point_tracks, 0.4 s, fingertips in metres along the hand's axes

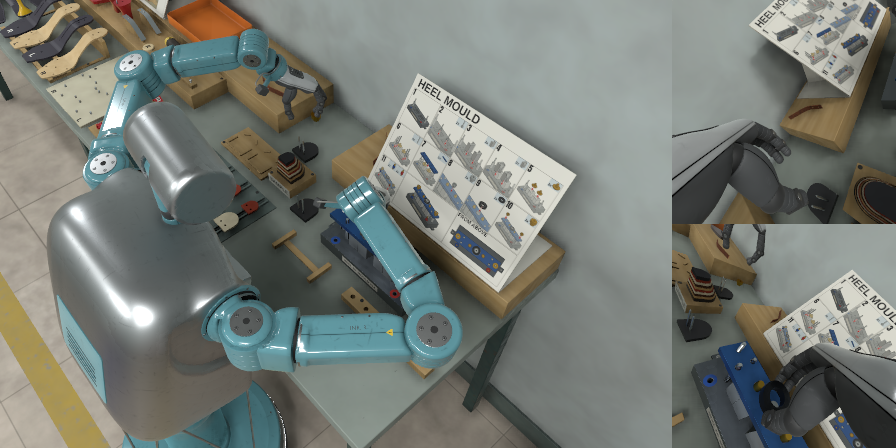R 79 2 1324, 0 63 77, 45 -69 56, 37, tips 16 18 125, 24 70 126, 6 70 125. L -81 -281 1522, 0 63 77, -97 20 -16, 50, tips 15 -14 125, 24 -79 126, 6 -79 126. Base. Camera 1176, -1 -63 -78
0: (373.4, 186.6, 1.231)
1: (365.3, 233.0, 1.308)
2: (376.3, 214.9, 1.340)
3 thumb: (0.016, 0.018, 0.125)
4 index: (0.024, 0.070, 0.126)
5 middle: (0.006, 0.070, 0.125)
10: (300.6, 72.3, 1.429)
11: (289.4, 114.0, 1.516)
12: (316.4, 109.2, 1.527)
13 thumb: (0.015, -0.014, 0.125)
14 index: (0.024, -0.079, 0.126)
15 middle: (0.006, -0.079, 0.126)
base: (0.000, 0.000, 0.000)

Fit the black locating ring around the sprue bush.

0: (382.1, 194.4, 1.241)
1: (374.6, 237.4, 1.322)
2: (383.1, 224.2, 1.346)
3 thumb: (0.016, 0.030, 0.123)
4 index: (0.023, 0.064, 0.124)
5 middle: (0.006, 0.063, 0.124)
10: (306.7, 66.8, 1.521)
11: (296.4, 107.2, 1.607)
12: (321.0, 100.9, 1.622)
13 thumb: (0.015, -0.015, 0.125)
